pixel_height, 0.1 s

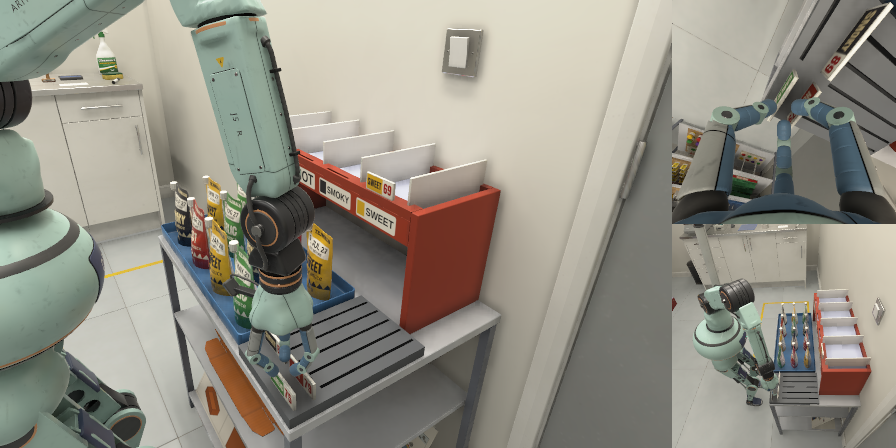R -71 486 497, 0 100 0, 82 0 57, 21, tips 0 -18 146, 16 9 146, -16 9 146. Base. Camera 571, 1 44 90, 100 -2 0

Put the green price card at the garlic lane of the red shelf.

R283368074500500500501t500499500i500500500m500501500 B500500500
